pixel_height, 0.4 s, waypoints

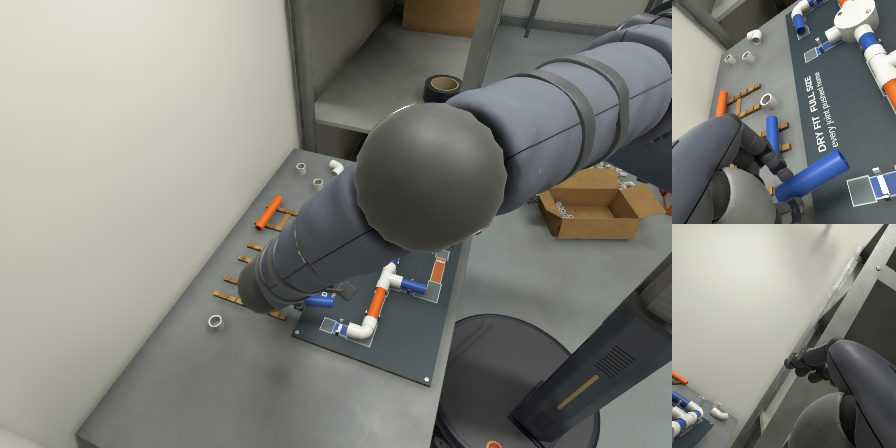R 466 549 736, -86 50 11, -50 -86 6, 96, tips 15 -12 123, 21 106 124, 4 106 125, -13 107 122, -28 104 102. L -71 616 386, 0 100 0, -9 0 -100, 6, tips 15 -32 124, 16 -61 125, 7 -45 63, -10 -42 56, -22 -42 51. Camera 700, -1 73 68, 100 1 0

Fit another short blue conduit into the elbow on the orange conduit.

R540149151t500500500i500500500m500500500r500500500l500500500 L314310047500532499494t502483494i502516494m500500500r501501501l501501501
